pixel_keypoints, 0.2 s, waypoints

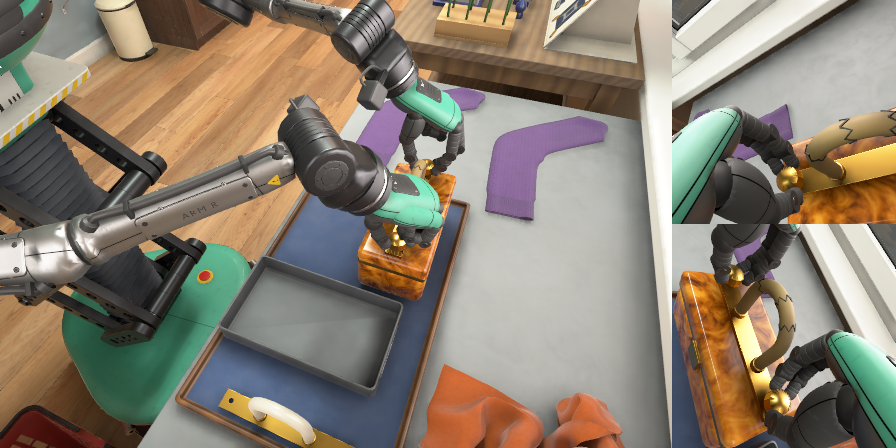R 80 18 526, 3 63 77, 93 -30 21, 17, tips 15 32 124, 24 63 125, 5 64 125, -9 41 57, -21 40 52. L 140 -94 615, 3 64 77, -99 -8 10, 17, tips 14 -30 124, 24 -61 125, 6 -63 125, -10 -41 57, -21 -41 52. Camera 1270, -3 -63 -78

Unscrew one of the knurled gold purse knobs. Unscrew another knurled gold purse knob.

R570421499551524501567514499t500500499i500501500m500501500r500499501l500499501 L601306499581408496596406504t500501500i499500500m499500500r500501502l500501501
